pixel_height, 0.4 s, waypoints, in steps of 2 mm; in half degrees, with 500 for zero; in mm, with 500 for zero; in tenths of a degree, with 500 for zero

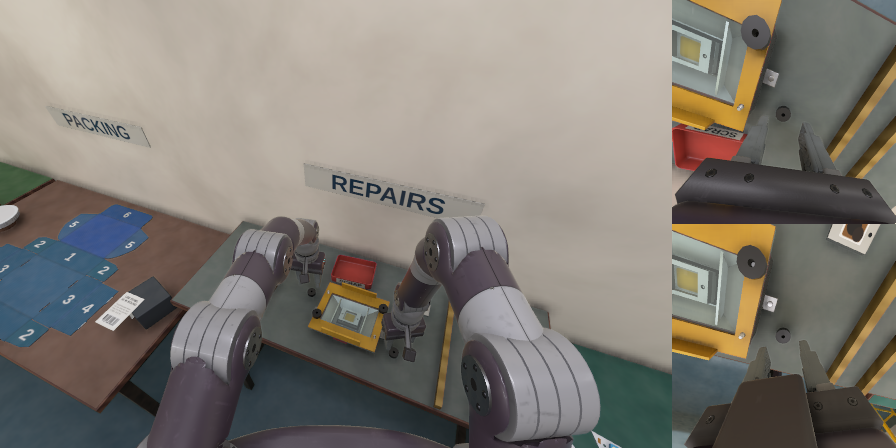R 165 787 365, 0 100 1, 99 0 12, 43. L -83 785 564, 0 100 0, -98 0 19, 44. Base. Camera 1842, 0 69 72, 100 0 0

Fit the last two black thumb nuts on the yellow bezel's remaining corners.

R394349505501453500500 L310288505501450500500 B500500500
